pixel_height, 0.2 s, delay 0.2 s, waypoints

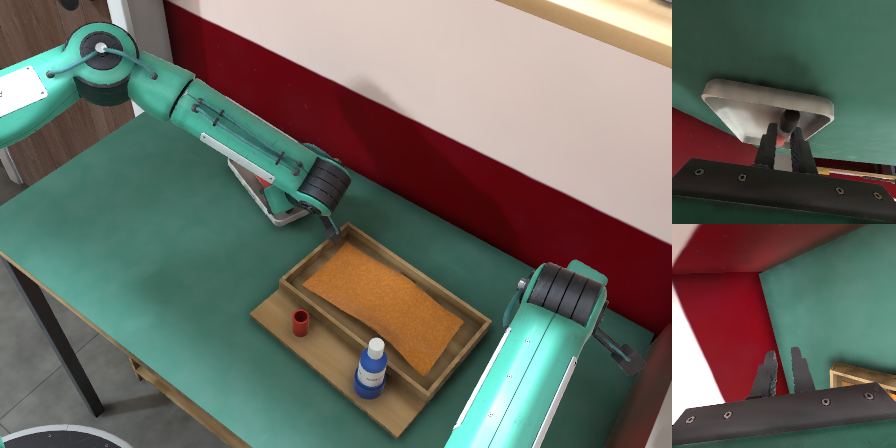R 364 726 479, 41 78 47, -49 62 -61, 18. L -66 857 809, -39 70 59, -83 0 -55, 17. Base. Camera 883, 4 76 65, 100 -5 0

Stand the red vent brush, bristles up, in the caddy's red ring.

R568309157500500500501 L280180076480499486495 B500500500
